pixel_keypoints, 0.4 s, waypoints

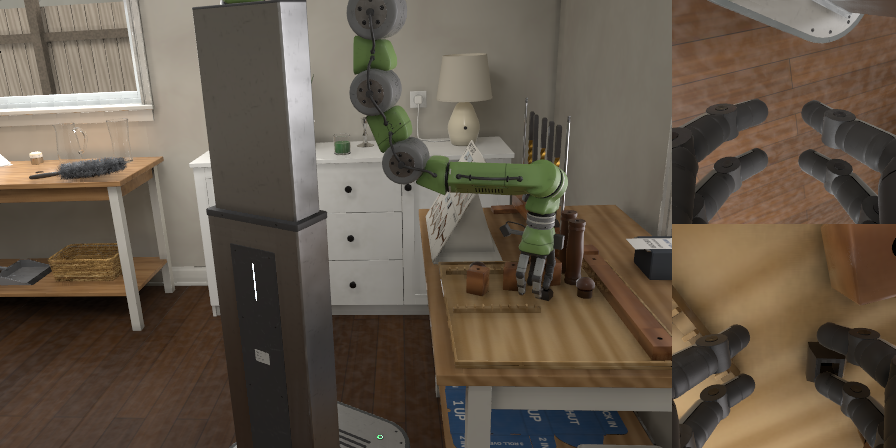R 458 144 1385, 2 94 33, 58 -28 77, 42, tips 18 -29 147, 18 29 147, -18 29 147, -18 -29 146. L -267 249 1826, -14 99 1, -26 -3 -97, 20, tips 18 18 146, 18 -18 146, -18 -18 146, -18 18 146. Base. Camera 1402, -5 -95 -31

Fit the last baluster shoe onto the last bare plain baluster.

R702511510692590508702575511t500500500i500500500m500499500r500501500 L418562500409621500415619500t500500500i500500500m500500500r500500500
